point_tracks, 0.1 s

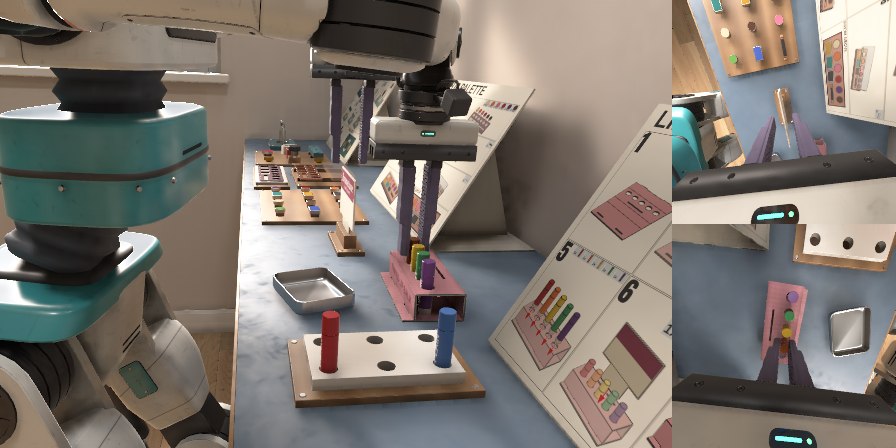R 103 28 732, -4 96 29, -99 -1 -11, 15. L 21 -110 875, -4 96 29, 99 1 11, 32. Base. Camera 293, 4 -96 -29
0: (420.1, 154.9, 0.697)
1: (424.9, 243.9, 0.734)
2: (399.5, 243.7, 0.730)
10: (351.8, 76.7, 0.841)
11: (364.2, 154.6, 0.878)
12: (332.2, 153.9, 0.872)
base: (0.000, 0.000, 0.000)

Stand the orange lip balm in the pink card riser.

0: (420.0, 154.8, 0.697)
1: (431.1, 243.9, 0.735)
2: (393.3, 243.6, 0.729)
10: (351.7, 76.8, 0.841)
11: (364.1, 154.6, 0.878)
12: (332.1, 153.9, 0.873)
